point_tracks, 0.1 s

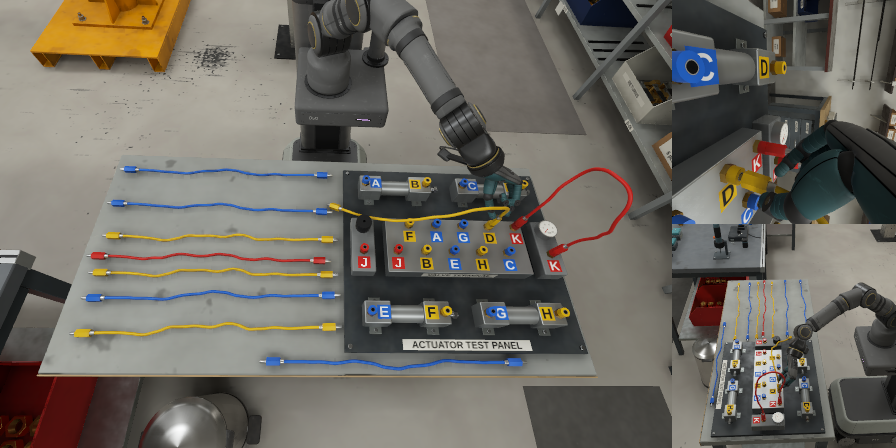R 344 -23 655, 9 92 38, 98 -16 13, 10, tips 12 23 104, 13 56 105, 5 36 59. Base. Camera 1482, 5 -44 -89
0: (505.8, 154.5, 0.609)
1: (492.6, 213.1, 0.653)
2: (505.8, 210.9, 0.657)
3: (0.012, 0.023, 0.104)
4: (0.013, 0.056, 0.105)
5: (0.005, 0.036, 0.059)
base: (0.000, 0.000, 0.000)

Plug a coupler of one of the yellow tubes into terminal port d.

0: (506.1, 155.2, 0.606)
1: (493.1, 214.1, 0.650)
2: (505.9, 211.9, 0.654)
3: (0.013, 0.024, 0.104)
4: (0.013, 0.055, 0.105)
5: (0.005, 0.036, 0.062)
